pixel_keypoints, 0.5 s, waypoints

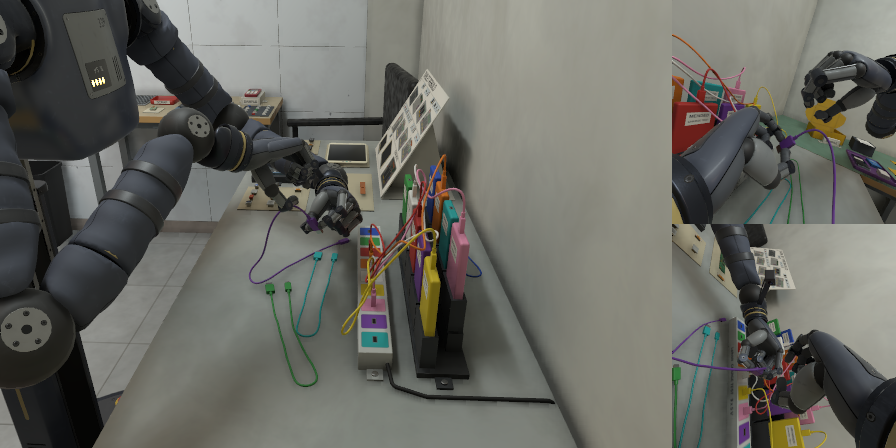R -50 -43 827, 57 72 38, 45 -67 60, 14, tips 17 27 107, 17 68 108, 6 44 74, -10 40 66, -22 39 60. L -36 13 863, -45 67 -59, -68 17 71, 4, tips 18 -34 106, 18 -60 108, 6 -45 63, -10 -42 56, -22 -42 51. Base. Camera 1265, 1 -90 -44

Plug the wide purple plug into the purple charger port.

R431391519471485522479469518t501505500i501495500m500499500r500500500l500500500 L509443500474512498482508502t500483490i503517490m500501500r500500500l500500500 B500500500
